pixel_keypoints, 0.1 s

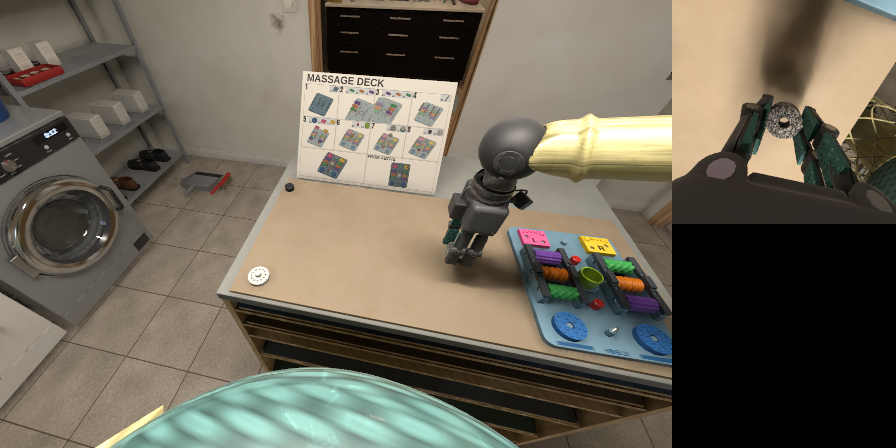R 251 49 569, -1 68 74, -18 72 -67, 39. Camera 541, 0 -69 -73

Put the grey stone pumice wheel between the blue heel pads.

R683489455650537459656569463
